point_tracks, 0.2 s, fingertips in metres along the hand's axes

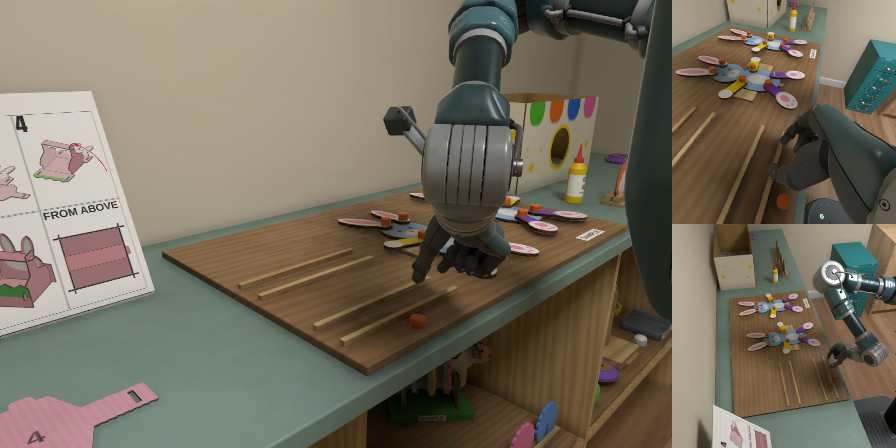R 121 56 656, -33 70 63, 76 -19 62, 17, tips 15 24 125, 15 69 125, 6 43 74, -10 40 66, -21 39 60. Base. Camera 312, 1 -95 -30
0: (481.6, 196.9, 0.581)
1: (422.6, 271.6, 0.645)
2: (442.0, 264.5, 0.668)
3 thumb: (0.015, 0.024, 0.125)
4 index: (0.015, 0.069, 0.125)
5 middle: (0.006, 0.043, 0.074)
6 ring: (-0.010, 0.040, 0.066)
7 little: (-0.021, 0.039, 0.060)
base: (0.000, 0.000, 0.000)

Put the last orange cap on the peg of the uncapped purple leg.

0: (476.1, 219.7, 0.552)
1: (413.9, 296.8, 0.613)
2: (433.7, 288.0, 0.637)
3 thumb: (0.016, 0.024, 0.125)
4 index: (0.015, 0.068, 0.125)
7 little: (-0.022, 0.039, 0.059)
